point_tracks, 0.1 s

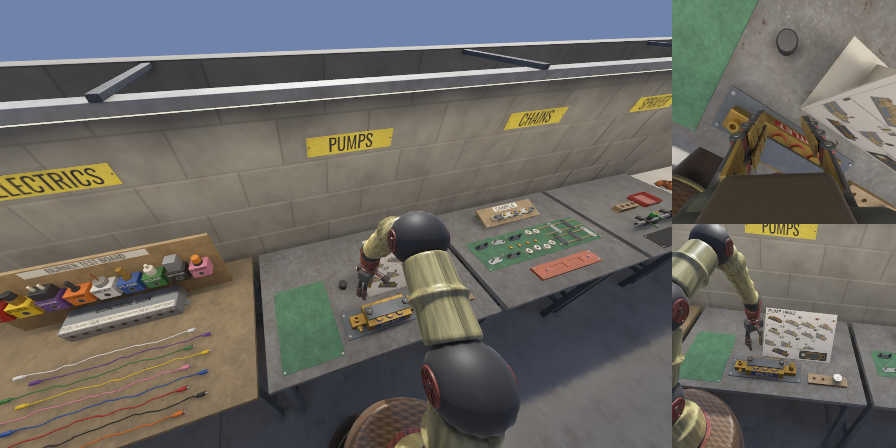R 136 303 1035, 1 72 69, 59 -56 58, 55. Base. Camera 1058, 0 -72 -69
0: (366.7, 274.0, 0.952)
1: (360.2, 294.8, 1.013)
2: (368.6, 282.8, 1.057)
base: (0.000, 0.000, 0.000)

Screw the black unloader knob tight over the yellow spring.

0: (355.4, 269.3, 0.983)
1: (350.5, 290.3, 1.042)
2: (357.2, 277.8, 1.090)
